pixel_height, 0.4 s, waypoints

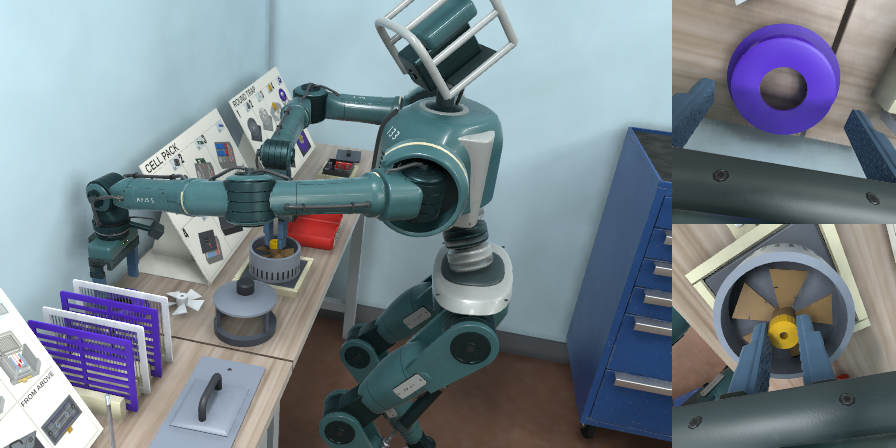R -86 715 1260, 1 100 0, -88 1 48, 22. L -384 741 1083, 1 100 0, -21 0 -98, 110. Base. Camera 807, 3 47 88, 100 -7 0

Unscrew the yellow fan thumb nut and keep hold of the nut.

R274240090500487500510 L118285065 B500500500
